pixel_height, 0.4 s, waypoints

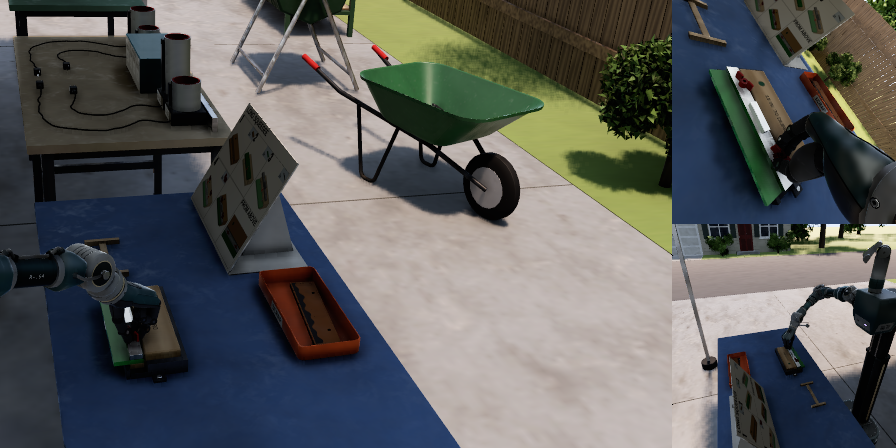R -305 940 1419, 3 100 3, 58 -4 82, 6, tips 15 35 125, 24 57 125, 6 55 125, -10 43 56, -22 42 51. Base. Camera 999, 4 43 90, 100 -8 0

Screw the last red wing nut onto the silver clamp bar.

R132334055500527501494t503518494i498491496m500496498r500500500l500500500 B500500500
